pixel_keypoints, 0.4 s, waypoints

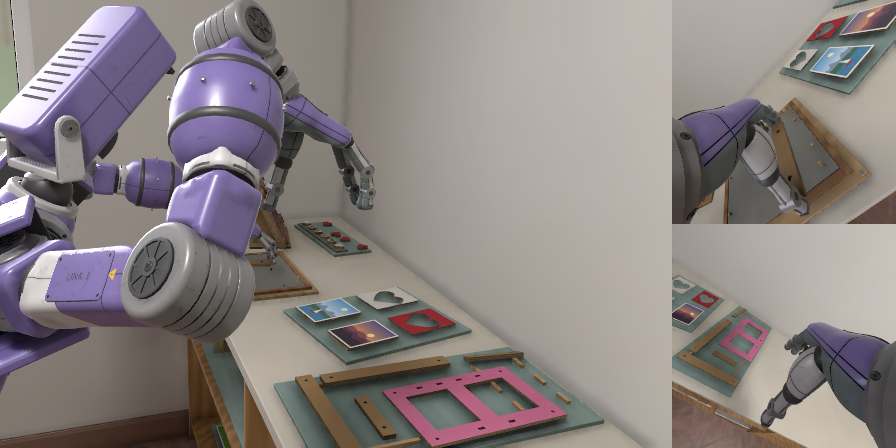R -26 -31 844, -4 96 29, 94 -7 34, 96, tips 15 -12 123, 21 106 124, 4 106 125, -13 107 122. L -224 97 1680, -4 93 38, -97 5 -24, 96, tips 15 24 116, 21 -114 120, 4 -114 121, -13 -109 121. Base. Camera 661, 4 -96 -29

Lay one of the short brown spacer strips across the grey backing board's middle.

R481320500 L416480538395548532439542536t501499500i500501500m500500500r500499499 B500500500
